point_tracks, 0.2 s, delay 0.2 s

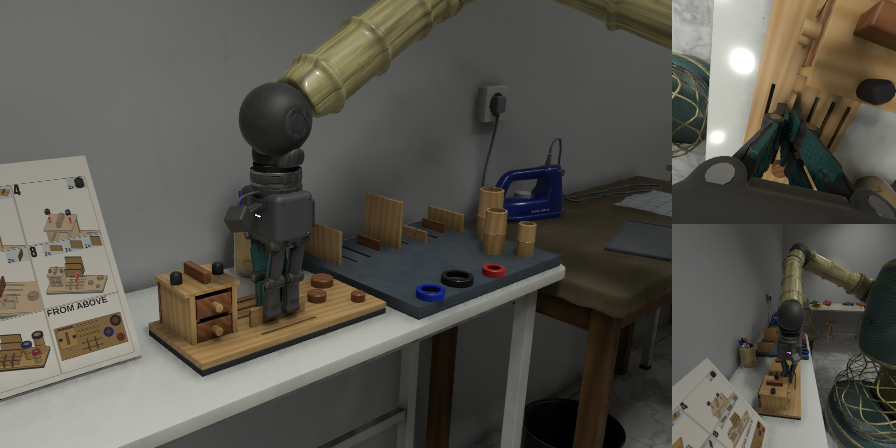R -75 98 854, -2 96 28, -65 -22 73, 3. Camera 377, 2 -96 -28
0: (275.6, 208.9, 0.820)
1: (281.8, 302.2, 0.845)
2: (271.2, 296.6, 0.862)

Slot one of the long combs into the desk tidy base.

0: (275.3, 210.5, 0.821)
1: (281.0, 303.4, 0.847)
2: (271.8, 298.6, 0.862)
